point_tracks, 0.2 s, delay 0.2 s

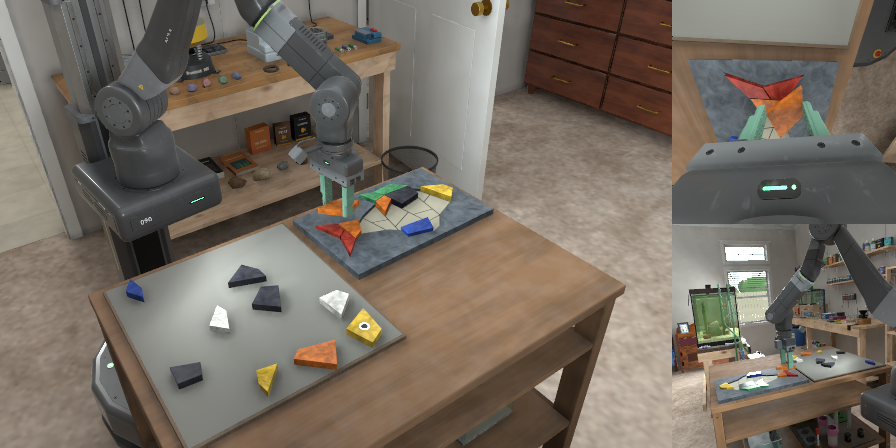R 3 -40 1210, 3 83 56, -66 -40 63, 51. Base. Camera 719, -3 -83 -56
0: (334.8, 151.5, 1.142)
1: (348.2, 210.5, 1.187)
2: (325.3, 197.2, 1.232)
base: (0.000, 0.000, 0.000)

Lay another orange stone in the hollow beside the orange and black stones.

0: (365.4, 147.8, 1.160)
1: (380.1, 201.1, 1.220)
2: (351.4, 197.8, 1.234)
